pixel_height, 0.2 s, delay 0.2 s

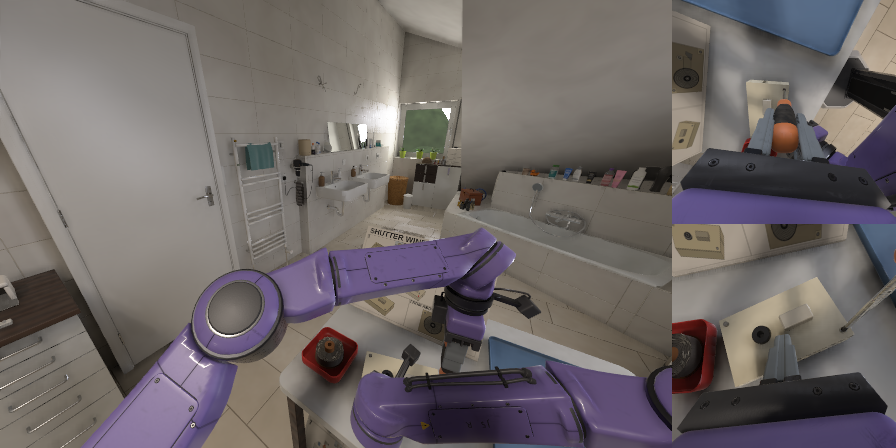R 139 535 327, 35 73 58, 85 1 -53, 0. L 216 384 297, 1 100 0, -40 0 -92, 29. Base. Camera 590, 0 37 93, 100 0 0

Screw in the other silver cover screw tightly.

R397392045498500500500 L450354202500630500471 B500500500
